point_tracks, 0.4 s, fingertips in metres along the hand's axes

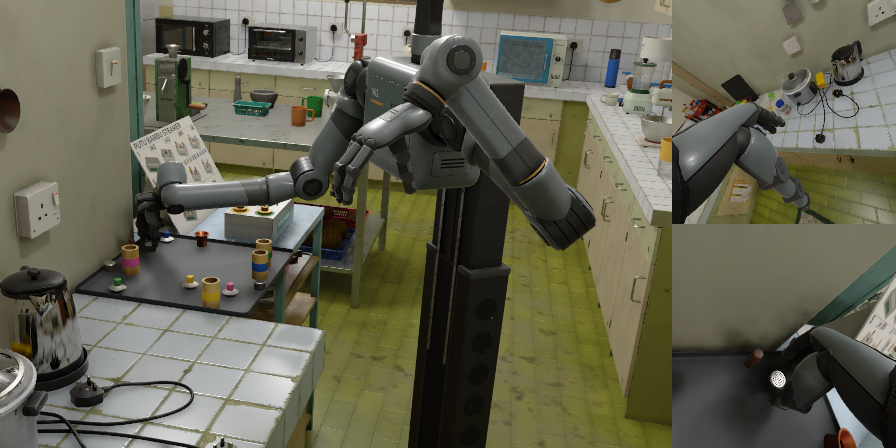R -501 39 2080, -5 94 33, -61 -30 74, 38, tips 17 19 123, 26 73 124, 6 74 124, -13 40 67. L 59 -54 1167, -5 94 33, 92 -8 38, 96, tips 17 13 122, 29 -106 123, 6 -107 125, -18 -107 121. Base. Camera 791, 5 -94 -33
0: (148.0, 195.1, 2.040)
1: (153.9, 240.9, 2.059)
2: (144.7, 234.2, 2.101)
3 thumb: (0.017, 0.019, 0.123)
4 index: (0.026, 0.073, 0.124)
5 middle: (0.006, 0.074, 0.124)
6 ring: (-0.013, 0.040, 0.067)
10: (379.8, 109.0, 1.127)
11: (408.2, 185.1, 1.189)
12: (338.9, 190.1, 1.145)
13 thumb: (0.017, 0.013, 0.122)
14 index: (0.029, -0.106, 0.123)
15 middle: (0.006, -0.107, 0.125)
16 ring: (-0.018, -0.107, 0.121)
base: (0.000, 0.000, 0.000)

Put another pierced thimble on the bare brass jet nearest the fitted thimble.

0: (147.9, 200.2, 2.044)
1: (152.8, 245.2, 2.067)
2: (145.2, 239.6, 2.102)
3 thumb: (0.017, 0.024, 0.123)
4 index: (0.026, 0.067, 0.125)
5 middle: (0.006, 0.068, 0.124)
10: (379.8, 109.0, 1.127)
11: (408.2, 185.2, 1.188)
12: (338.9, 190.1, 1.145)
